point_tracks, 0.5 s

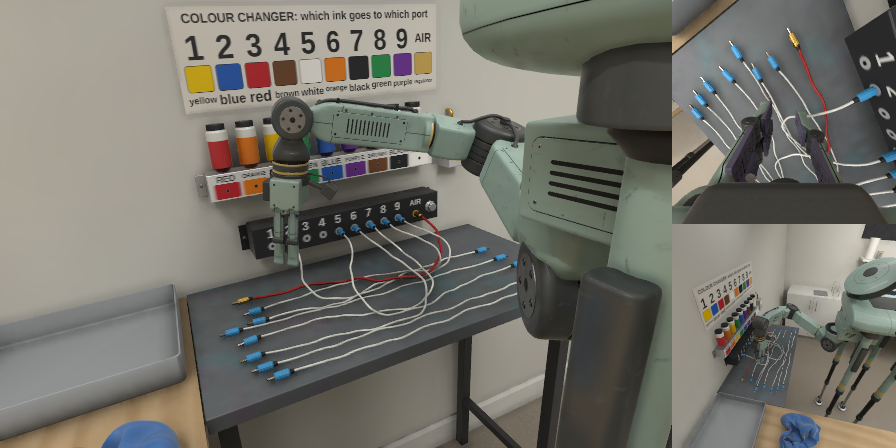R -88 51 749, -5 93 35, 15 -34 93, 30. Base. Camera 416, -8 -94 -33
0: (289.3, 188.9, 0.706)
1: (284.9, 255.4, 0.726)
2: (291.7, 244.8, 0.772)
base: (0.000, 0.000, 0.000)

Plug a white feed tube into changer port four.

0: (244.5, 217.8, 0.673)
1: (246.1, 287.9, 0.687)
2: (246.0, 275.5, 0.733)
